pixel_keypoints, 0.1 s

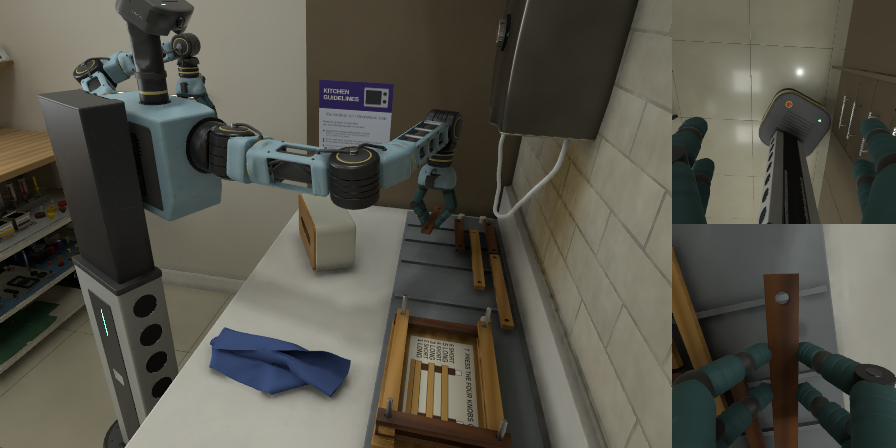R 231 -13 1063, -3 92 38, -92 -18 36, 15, tips 19 -16 130, 19 16 130, -19 16 131, -19 -15 131. L -442 -321 1388, -2 90 44, 98 10 -15, 112, tips 19 66 131, 19 -66 131, -19 -66 131, -19 66 131. Base. Camera 563, 2 -89 -45

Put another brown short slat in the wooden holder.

R601419464598495467589493465t500519492i500469482m500468482r500532481 L354286500 B500500500
